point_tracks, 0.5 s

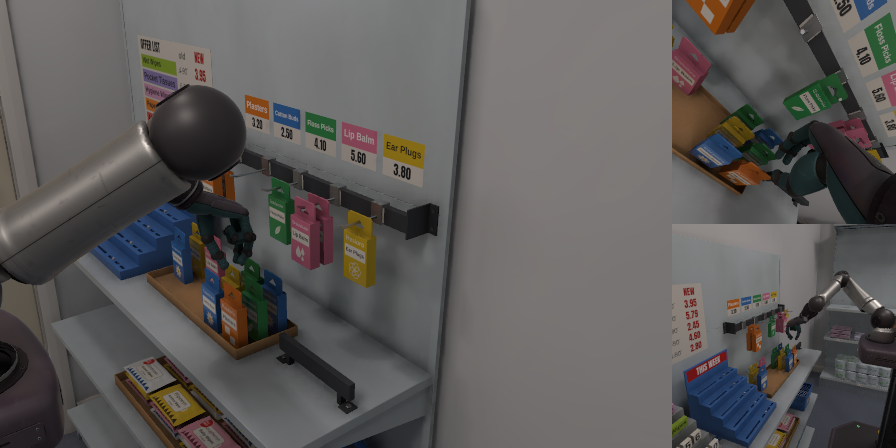R -183 61 1094, 19 96 20, 76 -27 59, 14, tips 15 32 124, 23 61 125, 6 61 126, -9 40 66, -21 39 59. Base. Camera 642, 1 -93 -37
0: (214.6, 191.5, 1.071)
1: (221.8, 261.1, 1.085)
2: (238.4, 255.2, 1.104)
3: (0.015, 0.032, 0.124)
4: (0.023, 0.061, 0.125)
5: (0.006, 0.061, 0.126)
6: (-0.009, 0.040, 0.066)
7: (-0.021, 0.039, 0.059)
base: (0.000, 0.000, 0.000)

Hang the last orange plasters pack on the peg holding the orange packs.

0: (209.9, 203.5, 1.087)
1: (217.1, 271.9, 1.101)
2: (233.4, 266.0, 1.120)
3: (0.015, 0.032, 0.125)
6: (-0.010, 0.040, 0.066)
